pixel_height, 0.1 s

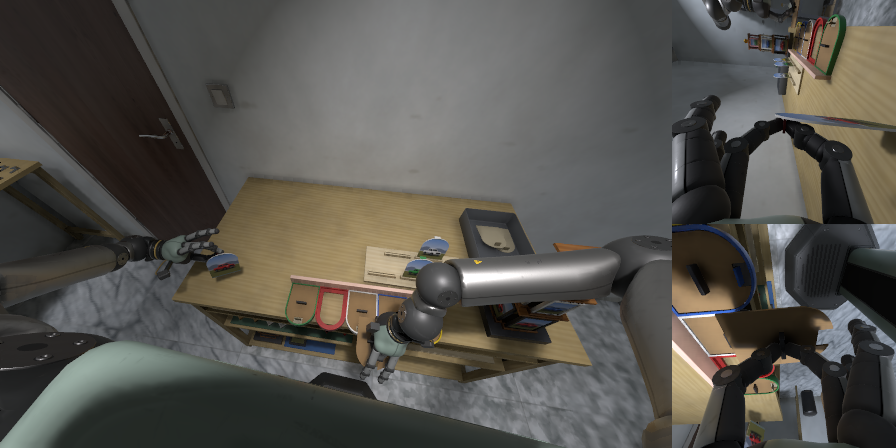R 104 652 140, -22 97 4, -14 0 -99, 0, tips 0 -11 143, 23 78 145, 0 7 145, -23 78 146. L -356 582 371, 99 13 2, -13 99 -1, 0, tips 0 10 144, 23 -78 145, 0 -6 146, -23 -78 145. Base. Head 11 50. Camera 744, 0 77 64, 100 -1 0

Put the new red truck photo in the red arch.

R374341091500500500499t500511495i500500500m500482491r500500500 L218251163500500500500t500493497i500500500m500512495r500499500 B500500501
